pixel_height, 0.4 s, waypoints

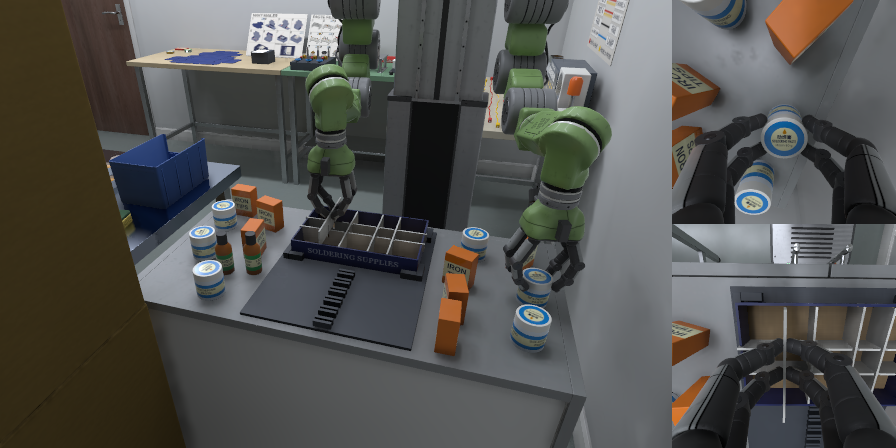R -9 452 854, 1 100 3, 97 -1 -26, 0, tips 19 -5 146, 18 8 146, -18 7 145, -18 -6 146. L 349 475 638, 0 100 0, 100 0 -3, 38, tips 18 27 147, 18 -27 147, -18 -26 147, -18 27 147. Base. Camera 522, 0 50 87, 100 1 0

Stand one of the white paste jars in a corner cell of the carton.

R332219042496500501500t500519489i500472484m500474485r500526484 L536277046500500500481t500478492i500530488m500530488r500470488 B500500500
